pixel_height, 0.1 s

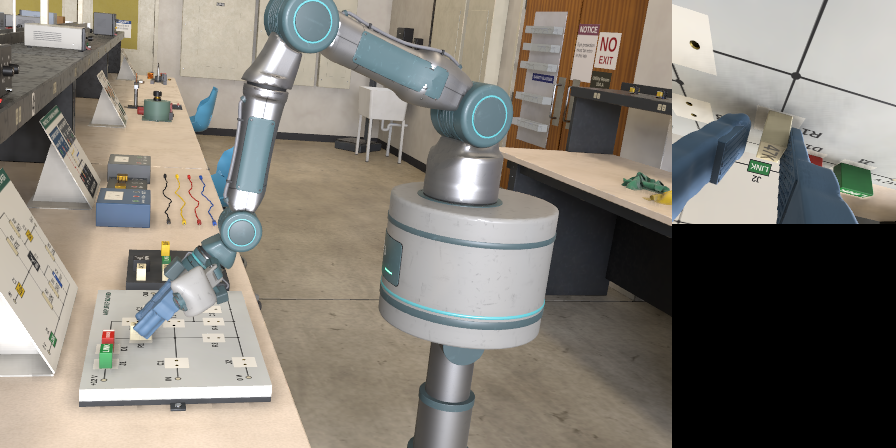R -294 543 1267, -62 77 -16, 23 -2 -97, 30. Base. Camera 597, 2 24 97, 100 -9 0

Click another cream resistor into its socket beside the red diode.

R144324060500500500500 B500500500
